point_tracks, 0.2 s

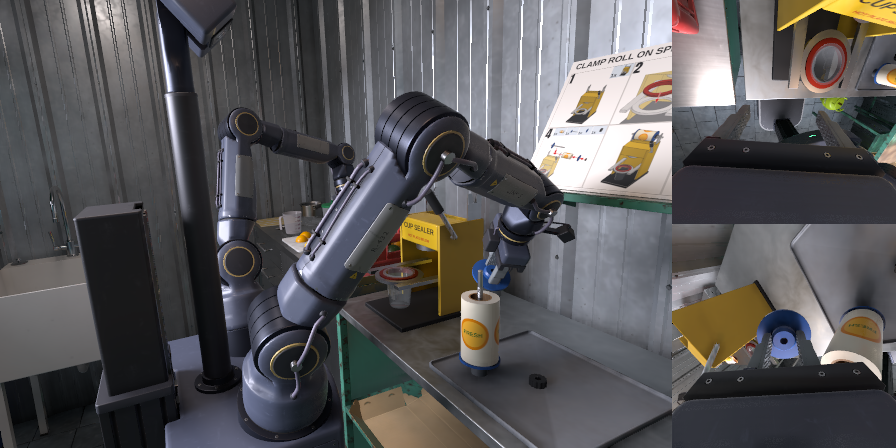R 335 99 869, -3 67 75, -11 74 -66, 35. L 55 19 1190, 19 98 -8, 36 -14 -92, 96. Base. Camera 493, -6 -98 -21
0: (512.5, 232.9, 0.779)
1: (490.6, 259.1, 0.887)
2: (494.4, 280.1, 0.850)
10: (346.2, 189.6, 1.199)
11: (362.4, 227.1, 1.136)
12: (346.3, 232.1, 1.243)
base: (0.000, 0.000, 0.000)

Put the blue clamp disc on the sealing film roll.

0: (503.3, 226.1, 0.765)
1: (477.7, 246.3, 0.878)
2: (480.7, 266.3, 0.852)
10: (347.1, 190.0, 1.181)
11: (365.9, 222.9, 1.101)
12: (350.5, 234.9, 1.205)
